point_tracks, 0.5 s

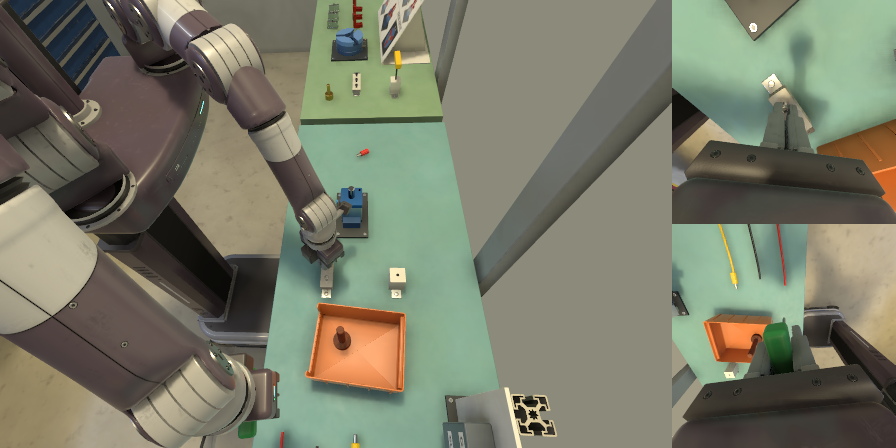R -112 253 451, 6 53 85, -99 11 0, 24. L -26 93 782, 5 52 85, 67 62 -41, 8. Base. Camera 1602, -6 -53 -85
0: (226.9, 395.9, 0.349)
1: (271.4, 399.8, 0.451)
2: (240.8, 403.4, 0.450)
10: (319.8, 237.3, 0.679)
11: (328.0, 264.5, 0.776)
12: (320.6, 257.0, 0.788)
base: (0.000, 0.000, 0.000)

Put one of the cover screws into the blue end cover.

0: (226.6, 395.7, 0.349)
1: (263.0, 400.7, 0.450)
2: (248.9, 402.4, 0.450)
10: (316.3, 213.9, 0.609)
11: (324.9, 246.1, 0.707)
12: (318.9, 240.4, 0.715)
